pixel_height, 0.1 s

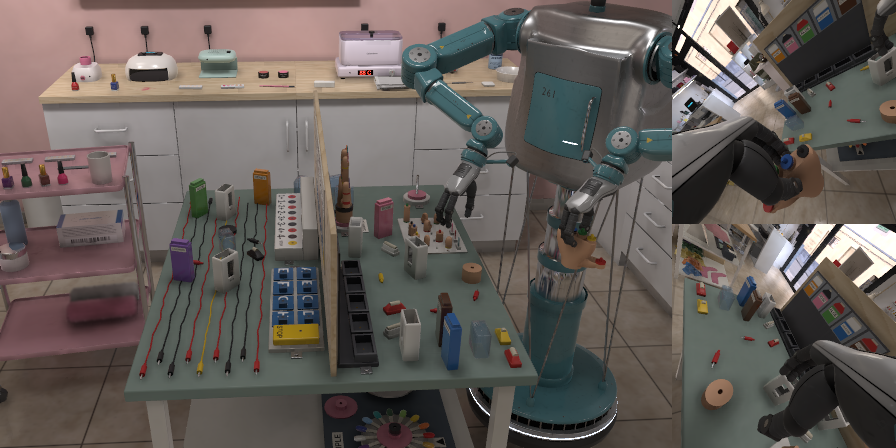R 304 768 1555, 0 100 0, -76 0 -65, 64, tips 15 7 124, 22 86 125, 4 86 125. L 528 719 1357, 0 100 0, 79 0 61, 25, tips 15 -25 124, 21 -64 125, 4 -65 125. Base. Camera 921, 0 45 89, 100 0 0

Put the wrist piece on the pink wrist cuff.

R460219151500500500494t500504500i499496500m500496500 L574236203500500500485t502480494i499513496m501508497 B500500500
